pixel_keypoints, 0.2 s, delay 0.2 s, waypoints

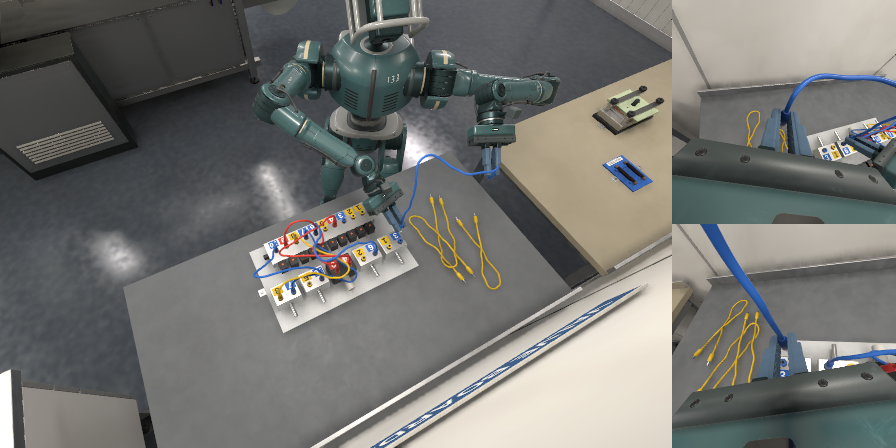R 188 5 1024, 54 82 20, -75 57 -34, 11. L 420 -141 929, 3 100 0, -100 3 -3, 11. Base. Camera 1955, 1 -50 -87

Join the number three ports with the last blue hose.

R543466558565511555561516559 L653354500650421500657420500 B500499501
